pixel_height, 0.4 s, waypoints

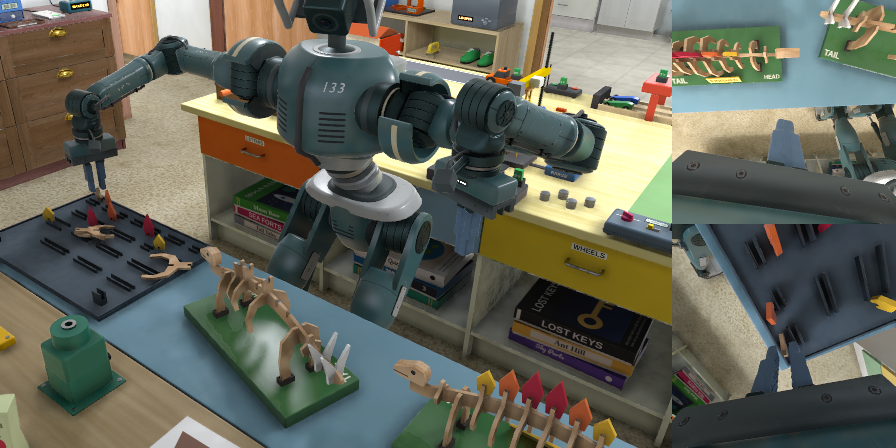R -576 694 1420, 0 100 -1, -75 -1 -66, 15. L 197 465 783, 0 100 0, -61 0 79, 0. Base. Camera 745, 1 49 87, 100 -3 0

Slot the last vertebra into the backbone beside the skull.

R096185050500500500485 L463244279500500500500
